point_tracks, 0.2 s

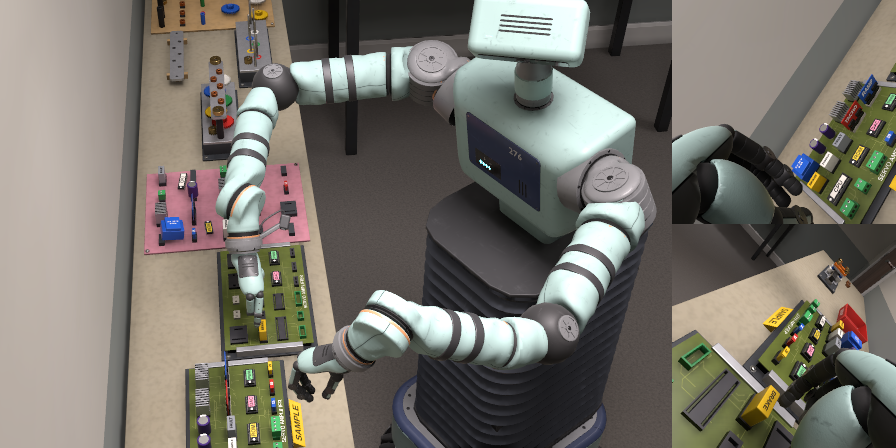R -144 157 1761, 1 75 66, 10 65 -75, 29, tips 13 11 104, 12 68 105, 5 37 58. L -26 245 1423, 0 74 67, 99 9 -10, 10, tips 13 -28 105, 18 -51 105, 4 -51 106. Base. Camera 2160, 0 -74 -67
0: (251.2, 261.6, 1.682)
1: (254.9, 300.1, 1.780)
2: (256.0, 319.7, 1.743)
3: (0.013, 0.011, 0.104)
4: (0.012, 0.068, 0.105)
5: (0.005, 0.037, 0.058)
10: (316.3, 336.0, 1.342)
11: (327.5, 391.8, 1.421)
12: (307.1, 389.5, 1.424)
13: (0.013, -0.028, 0.105)
14: (0.018, -0.051, 0.105)
15: (0.004, -0.051, 0.106)
base: (0.000, 0.000, 0.000)

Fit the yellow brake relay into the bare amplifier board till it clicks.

0: (241.3, 242.0, 1.718)
1: (245.2, 280.7, 1.816)
2: (246.9, 299.8, 1.778)
3: (0.013, 0.010, 0.104)
4: (0.012, 0.069, 0.106)
5: (0.005, 0.037, 0.061)
10: (315.9, 335.4, 1.343)
11: (327.2, 391.3, 1.422)
12: (306.9, 389.1, 1.425)
14: (0.018, -0.051, 0.106)
